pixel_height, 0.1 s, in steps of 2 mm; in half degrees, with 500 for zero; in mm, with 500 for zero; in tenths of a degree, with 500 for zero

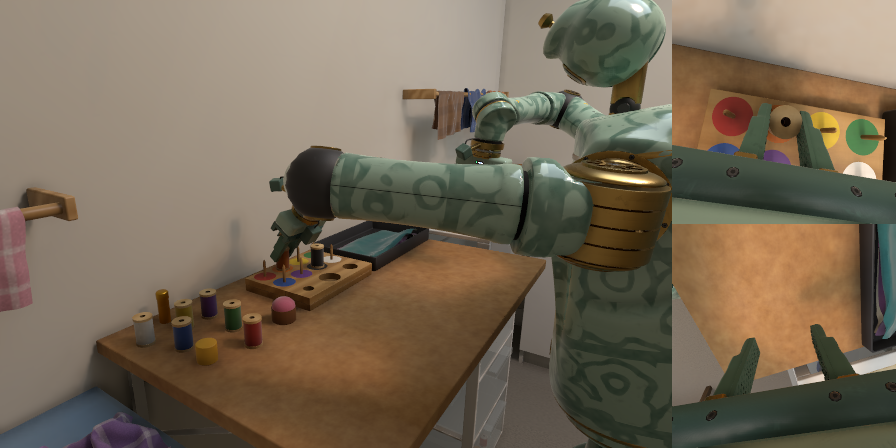R 311 235 988, -12 99 8, -79 -14 60, 55. L -120 314 911, -47 81 36, 61 0 79, 28. Base. Camera 1238, 0 26 96, 100 1 0

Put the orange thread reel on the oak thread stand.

R472206501500500500500 L281253461499501499515 B500500500
